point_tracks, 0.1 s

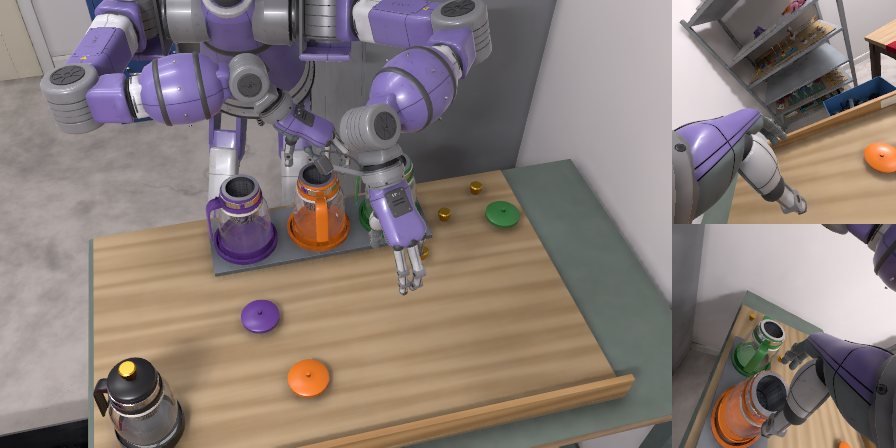R -39 -115 1342, 2 68 73, 99 8 -11, 85, tips 15 -3 124, 24 97 126, 6 97 126, -10 40 66. L 88 62 1134, 1 67 74, -47 -65 60, 86, tips 15 4 124, 24 -98 125, 6 -98 125, -10 -40 66. Base. Camera 1125, 0 -67 -74
0: (311.6, 111.0, 1.254)
1: (287.0, 159.8, 1.348)
2: (342.2, 163.9, 1.336)
3: (0.015, -0.003, 0.124)
4: (0.024, 0.097, 0.126)
5: (0.006, 0.097, 0.126)
6: (-0.010, 0.040, 0.066)
10: (394.6, 210.1, 1.046)
11: (373.6, 239.8, 1.166)
12: (408.5, 285.3, 1.102)
13: (0.015, 0.004, 0.124)
14: (0.024, -0.098, 0.125)
15: (0.006, -0.098, 0.125)
16: (-0.010, -0.040, 0.066)
base: (0.000, 0.000, 0.000)

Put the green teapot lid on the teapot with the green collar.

0: (291.6, 107.2, 1.233)
1: (268.3, 156.1, 1.328)
2: (323.6, 162.3, 1.313)
6: (-0.010, 0.040, 0.065)
10: (412.5, 200.4, 1.082)
11: (396.2, 228.4, 1.205)
12: (418.7, 275.8, 1.136)
13: (0.015, 0.003, 0.124)
14: (0.024, -0.097, 0.125)
15: (0.006, -0.097, 0.125)
16: (-0.010, -0.040, 0.065)
